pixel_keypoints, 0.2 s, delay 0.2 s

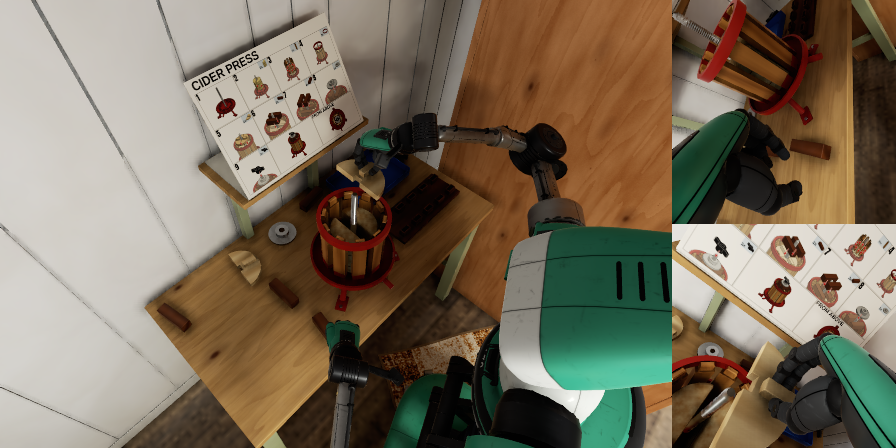R 78 -138 1021, -8 52 85, -70 -64 33, 13, tips 15 34 124, 23 62 125, 6 61 125, -10 43 56, -22 42 51. L 14 298 997, -21 53 82, -17 81 -57, 15, tips 15 -26 125, 15 -68 126, 6 -44 74, -10 -40 66, -22 -39 60. Base. Camera 1168, -1 -60 -80

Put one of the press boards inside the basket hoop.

R540392575536442570531435565t502518494i499492497m499491496r500500500l500500500 L517660500504692502506675498t500501500i500500500m500500500r500500500l500500500 B500500500
